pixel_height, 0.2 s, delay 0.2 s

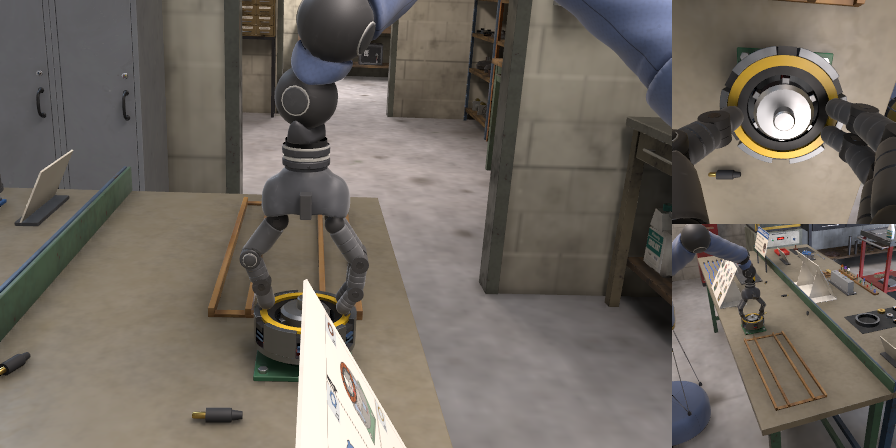R -26 394 882, 2 100 1, 100 -2 3, 81, tips 0 -53 176, 15 51 178, -15 51 178. Base. Camera 489, 1 32 95, 100 -4 0

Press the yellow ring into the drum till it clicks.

R305297091500500500502t500499500i500501500m500501500 B500500500
